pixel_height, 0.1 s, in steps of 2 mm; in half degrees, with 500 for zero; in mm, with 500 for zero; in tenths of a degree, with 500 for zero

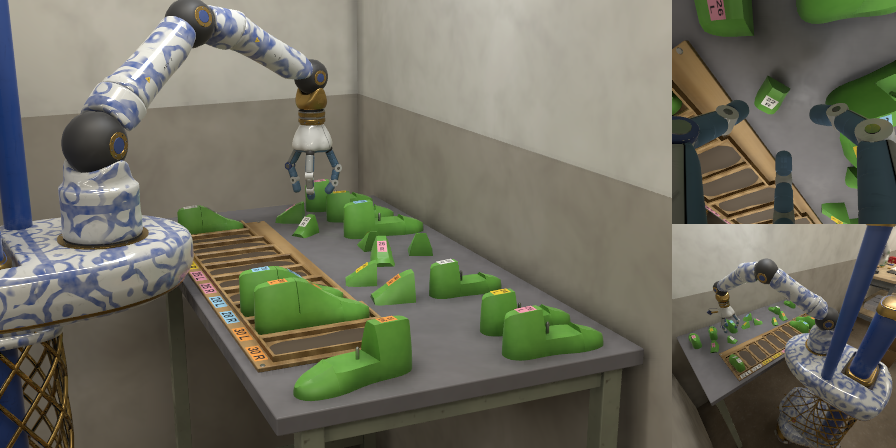R -60 502 2060, 0 100 0, 81 0 -59, 62, tips 0 -45 146, 31 18 147, -31 17 147. Base. Camera 1456, 0 27 96, 100 2 0

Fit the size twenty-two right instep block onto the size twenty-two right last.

R315188477501499499501t500500500i500500500m500501500
